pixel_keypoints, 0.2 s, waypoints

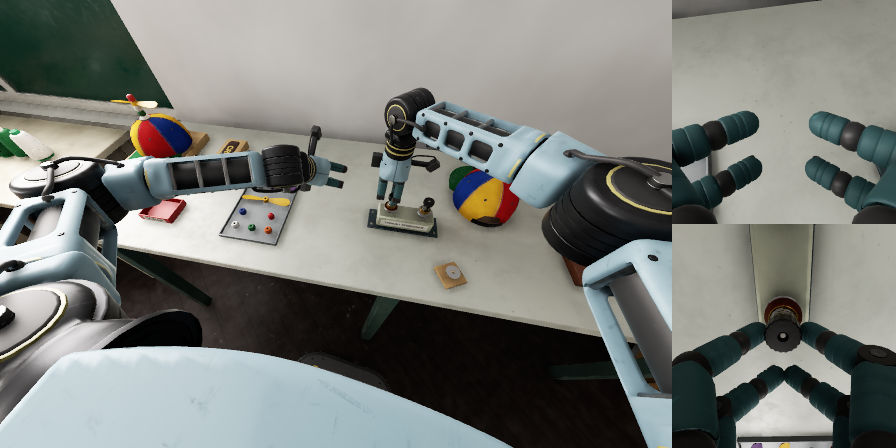R 133 -75 589, 0 58 81, -20 80 -57, 21, tips 19 -19 131, 19 18 131, -19 7 127, -19 -7 127. L -28 -143 606, 30 -19 93, 92 31 -23, 30, tips 19 23 109, 19 -23 109, -19 -23 109, -19 23 109. Base. Head 17 54. Camera 545, 0 -58 -81

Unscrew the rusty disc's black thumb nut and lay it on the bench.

R561405485548455479554467495t500507498i500486495m500499500r500501500 L470417500498424498480415501t500500500i500500500m500500500r500500500 B500500500 E500499
